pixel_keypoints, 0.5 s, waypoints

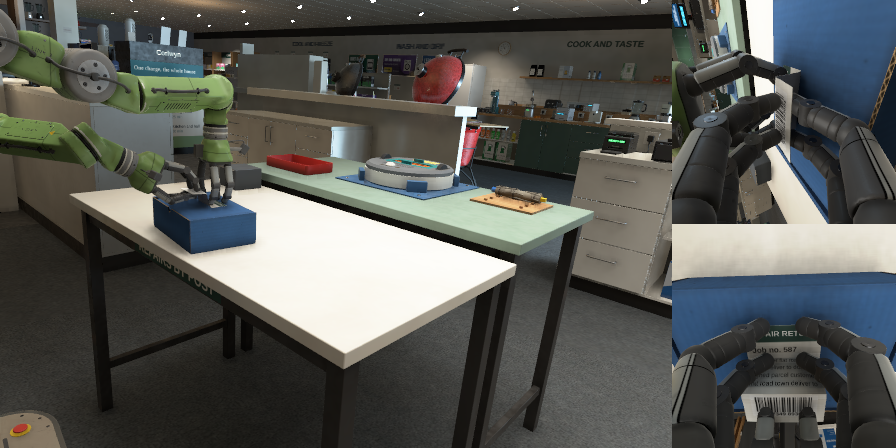R -309 -67 1197, -9 96 27, 62 27 -74, 21, tips 18 -19 146, 18 18 146, -18 19 146, -18 -18 146. L -356 -82 1151, 66 32 68, -41 91 -3, 2, tips 19 7 146, 18 -10 146, -18 -9 146, -18 8 145. Base. Camera 389, 7 -96 -28

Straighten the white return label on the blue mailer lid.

R378392500373459502381466497t500501501i500503502m500500500r500496501 L309419500351462500359434501t500520500i500491501m500490501r500520501 B501500500
